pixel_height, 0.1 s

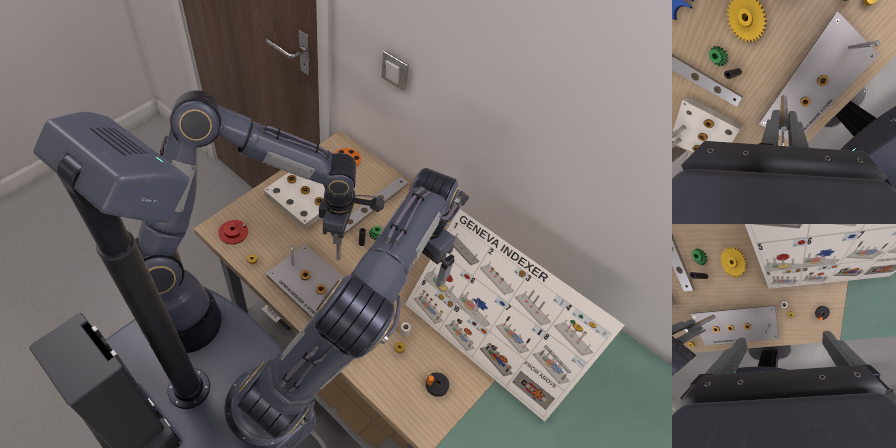R 175 981 663, 0 100 0, 69 0 -72, 110. L 11 1111 826, 0 100 0, -28 0 -96, 12. Base. Camera 1292, 0 79 61, 100 0 0

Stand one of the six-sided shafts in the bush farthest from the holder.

L339255181500500500488 B500500500
